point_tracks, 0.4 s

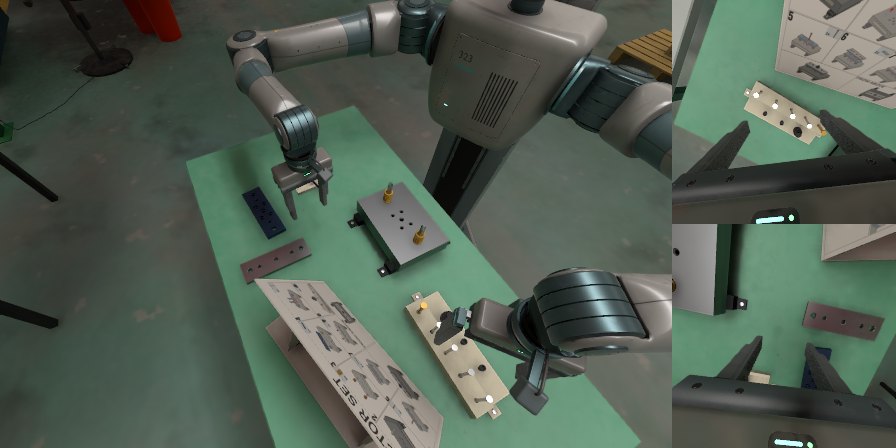R -73 -45 790, 1 54 84, -86 44 -26, 78. L 248 224 516, 1 53 85, -92 -34 22, 128. Base. Camera 741, -1 -54 -84
0: (302.8, 175.4, 0.689)
1: (323.5, 198.2, 0.803)
2: (290.9, 213.8, 0.777)
10: (513.3, 338.6, 0.414)
11: (436.3, 335.0, 0.532)
12: (523.9, 372.0, 0.500)
base: (0.000, 0.000, 0.000)

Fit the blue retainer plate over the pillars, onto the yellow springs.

0: (262.2, 175.0, 0.739)
1: (287.1, 196.1, 0.853)
2: (255.6, 211.3, 0.827)
10: (513.1, 338.5, 0.415)
11: (436.2, 334.9, 0.532)
12: (523.9, 372.0, 0.500)
